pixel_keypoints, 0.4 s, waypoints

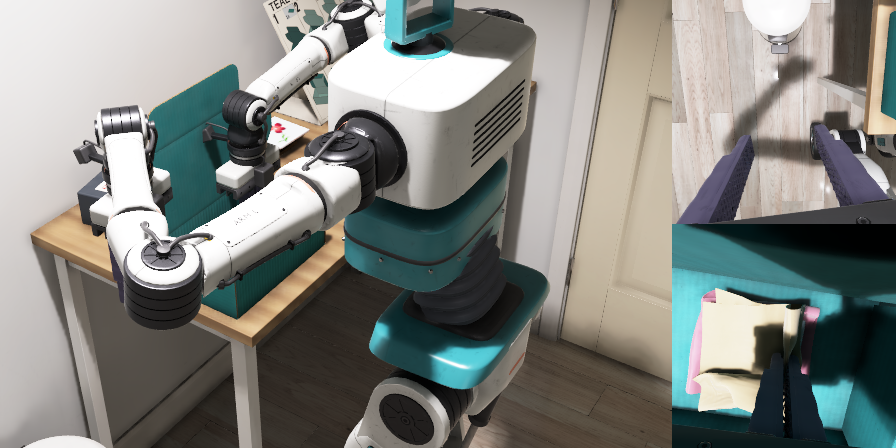R -154 18 1833, 0 82 57, 55 -48 68, 3. L -287 87 1469, 0 82 57, 45 -51 74, 64. Base. Camera 1106, 0 -82 -57

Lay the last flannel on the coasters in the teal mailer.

R415435500416520501422513499 L299486500324562500291609500 B500500500
